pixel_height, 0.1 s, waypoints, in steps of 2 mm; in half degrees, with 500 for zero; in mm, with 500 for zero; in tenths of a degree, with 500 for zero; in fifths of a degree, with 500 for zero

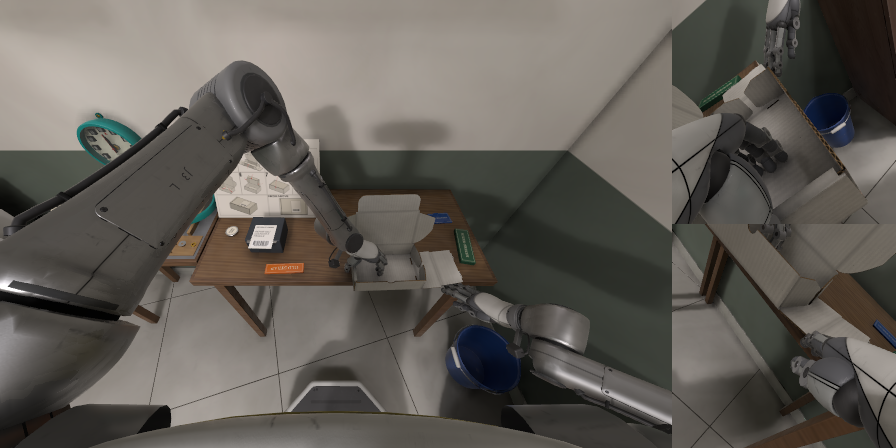R 394 686 218, 4 100 -8, -41 8 91, 39, tips 30 105 101, 29 155 104, 6 164 112, -19 156 106. L 90 659 373, -4 100 1, -100 -4 -3, 87, tips 10 1 134, 25 -104 135, 6 -101 135, -11 -104 132. Base. Head 0 49. Camera 1479, 0 75 66, 100 0 0

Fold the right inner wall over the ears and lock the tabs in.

R473316402503490502501t500500500i500500501m500501499r500501499 L362272406499501504508t500501500i500499500m500485501r500500500 B500500500 E499500
